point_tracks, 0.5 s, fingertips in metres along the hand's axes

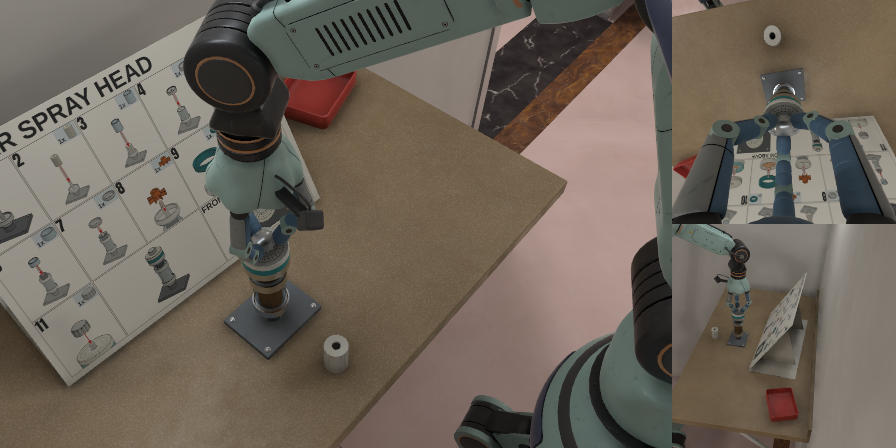R -81 14 771, 0 61 79, -98 13 -11, 19, tips 0 -17 146, 15 8 146, -15 8 146. Base. Camera 790, 0 -61 -79
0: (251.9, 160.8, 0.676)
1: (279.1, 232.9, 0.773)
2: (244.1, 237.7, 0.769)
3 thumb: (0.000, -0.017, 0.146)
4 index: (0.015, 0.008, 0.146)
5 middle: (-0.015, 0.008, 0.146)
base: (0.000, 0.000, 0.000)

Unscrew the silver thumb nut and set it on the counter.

0: (251.7, 161.8, 0.675)
1: (264.9, 227.5, 0.778)
2: (259.1, 244.7, 0.763)
3 thumb: (0.000, -0.006, 0.141)
4 index: (0.002, -0.003, 0.138)
5 middle: (0.001, 0.003, 0.138)
